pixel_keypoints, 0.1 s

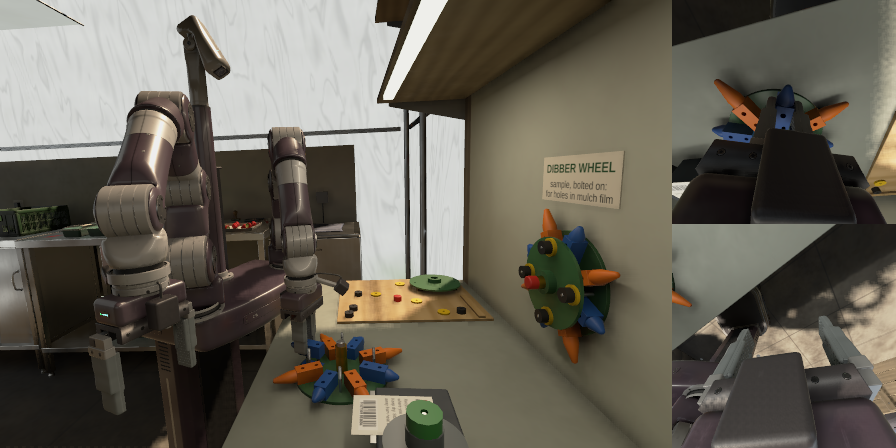R -244 205 442, 5 99 14, -43 15 -89, 94. L -66 257 708, 4 99 15, 42 -15 89, 24. Base. Camera 403, -4 -99 -15

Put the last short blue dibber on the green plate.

R307598501 L465597499470674485466681514 B500500500
